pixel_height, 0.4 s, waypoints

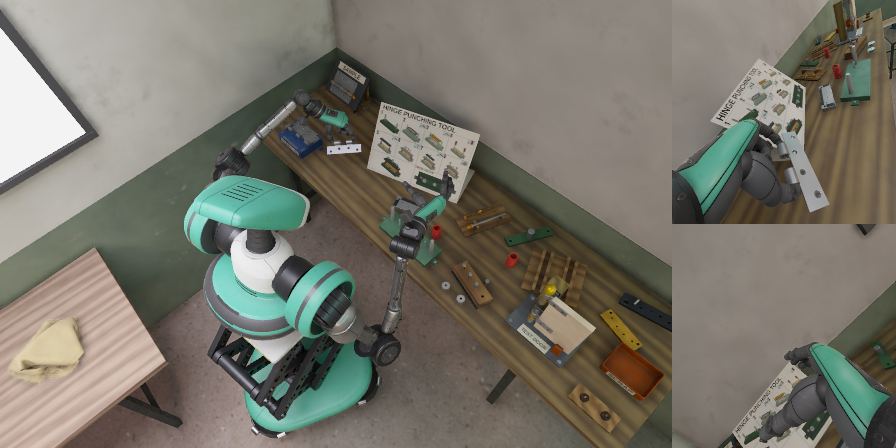R 136 1059 808, -13 5 99, 99 -7 13, 96, tips 15 -12 123, 21 106 124, 4 106 125, -13 107 122, -28 104 102. L -118 1244 1153, 12 98 -14, -98 14 11, 39, tips 14 -10 124, 14 -83 125, 6 -45 63, -10 -43 56, -22 -42 51. Base. Camera 1402, -10 84 54, 99 11 0

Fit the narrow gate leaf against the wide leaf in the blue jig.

R425179343 L308135147537540489485t502470494i504530495m500501501r500501500l501500500 B500500500
